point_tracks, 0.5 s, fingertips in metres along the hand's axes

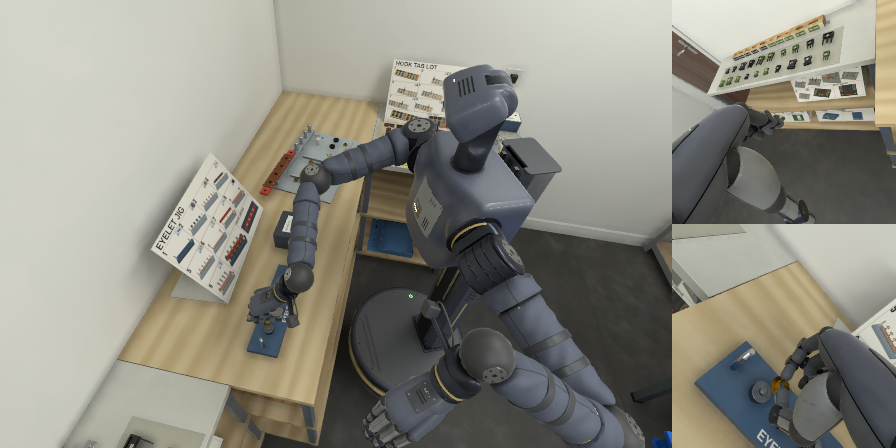R -197 277 961, -2 65 76, -100 5 -7, 3, tips 17 33 107, 19 57 108, 6 44 65, -10 42 58, -22 41 53. L 109 335 605, -2 65 76, 91 -31 29, 96, tips 15 12 123, 21 -106 124, 4 -106 125, -13 -107 122, -28 -104 102. Base. Camera 990, 2 -65 -76
0: (259.6, 299.9, 0.870)
1: (269.9, 319.7, 0.962)
2: (261.8, 320.3, 0.960)
3 thumb: (0.017, 0.033, 0.107)
4 index: (0.019, 0.057, 0.108)
5 middle: (0.006, 0.044, 0.065)
6 ring: (-0.010, 0.042, 0.058)
7 little: (-0.022, 0.041, 0.053)
10: (408.0, 391.0, 0.514)
11: (422.5, 394.8, 0.622)
12: (367.2, 424.9, 0.588)
13 thumb: (0.015, 0.012, 0.123)
14 index: (0.021, -0.106, 0.124)
15 middle: (0.004, -0.106, 0.125)
16 ring: (-0.013, -0.107, 0.122)
17 little: (-0.028, -0.104, 0.102)
base: (0.000, 0.000, 0.000)

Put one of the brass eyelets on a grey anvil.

0: (259.8, 300.9, 0.873)
1: (269.3, 320.8, 0.964)
2: (262.3, 321.3, 0.963)
3 thumb: (0.017, 0.035, 0.106)
4 index: (0.019, 0.053, 0.106)
5 middle: (0.006, 0.044, 0.066)
6 ring: (-0.011, 0.042, 0.059)
7 little: (-0.021, 0.041, 0.054)
10: (408.0, 390.6, 0.514)
11: (422.4, 394.4, 0.622)
12: (367.2, 424.5, 0.588)
